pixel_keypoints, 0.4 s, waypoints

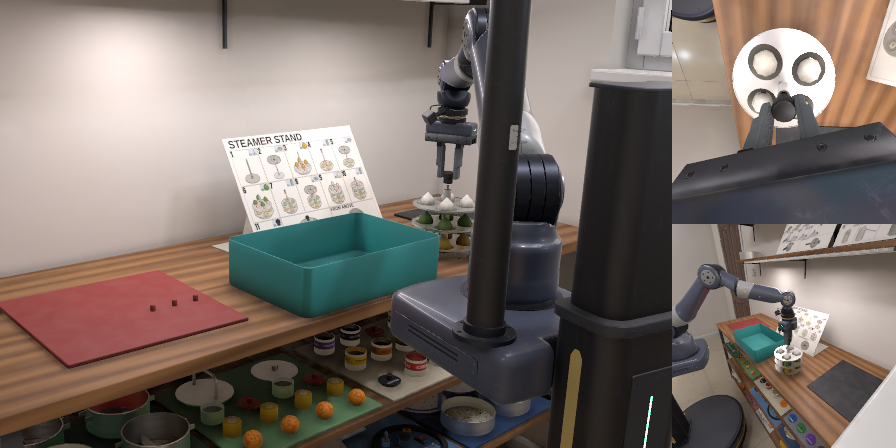R 264 -119 1840, -3 97 25, -88 -15 46, 28. Base. Camera 543, 3 -97 -26

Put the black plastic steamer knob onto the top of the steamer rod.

R614355502614430505606429498 B500501500
